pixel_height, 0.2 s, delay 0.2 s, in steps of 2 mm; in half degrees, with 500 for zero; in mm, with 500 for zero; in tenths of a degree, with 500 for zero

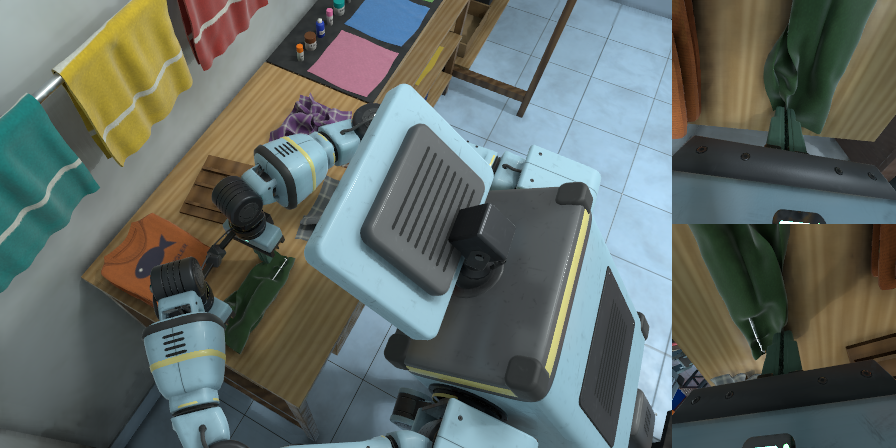R -167 976 455, 11 99 -6, -86 13 49, 3. L -252 976 302, 11 99 -6, 86 -12 -49, 2. Base. Camera 1811, -1 88 48, 100 2 0

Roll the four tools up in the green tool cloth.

R266251430506500511502 L217322430506500511502 B500500500
